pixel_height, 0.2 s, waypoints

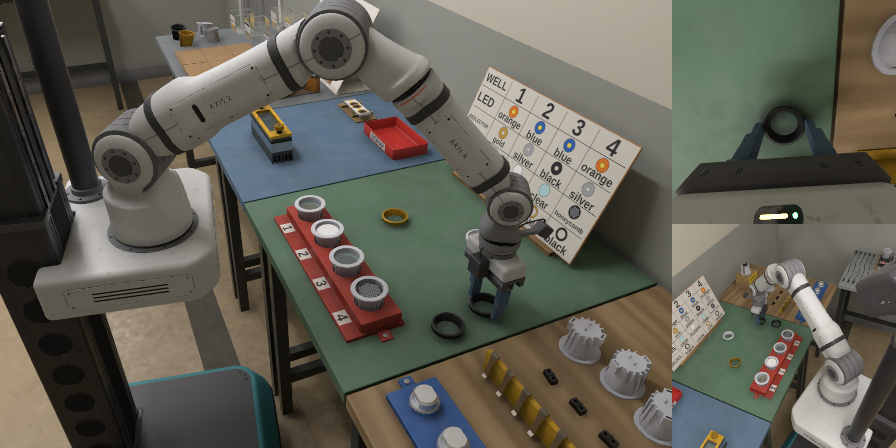R 281 706 753, 0 100 0, 39 0 -92, 59. Base. Camera 727, 0 58 82, 100 -1 0

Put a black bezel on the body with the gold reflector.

R481293030500500500494 B500500500
